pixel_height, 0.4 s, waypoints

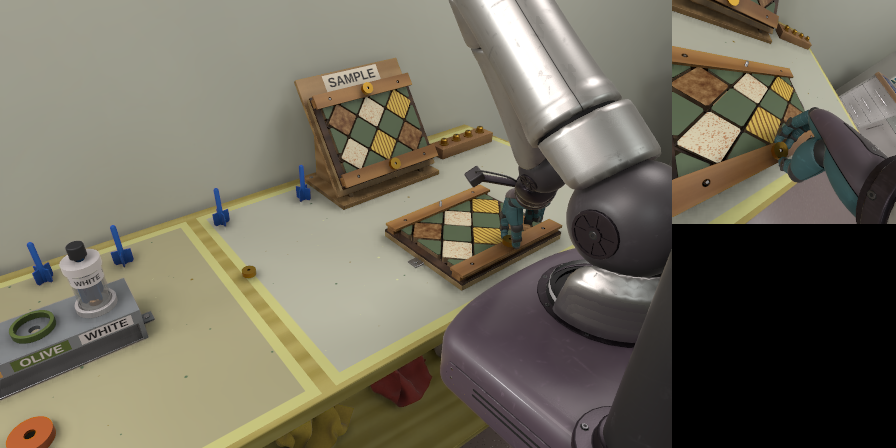R 316 559 812, -1 100 0, 23 0 97, 14, tips 5 32 122, 25 60 125, 5 62 125, -10 43 56, -22 42 51. Base. Camera 610, -2 53 84, 100 4 0

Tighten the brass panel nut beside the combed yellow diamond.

R510236052500514499486t522527489i495484493m500486494r500500500l500500500 B500500500
